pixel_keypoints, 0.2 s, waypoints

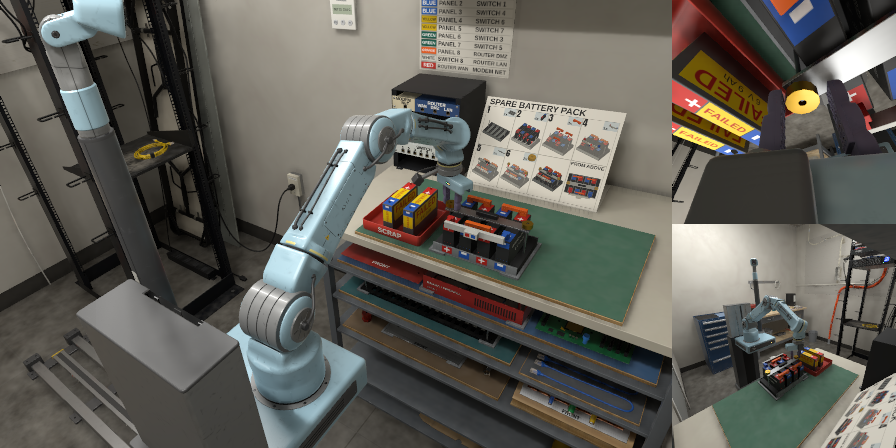R 314 -68 1352, 10 84 54, 45 45 -77, 36. Base. Camera 836, -9 -84 -54

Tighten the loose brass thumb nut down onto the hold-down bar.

R609406496599460491617468502 B500500500
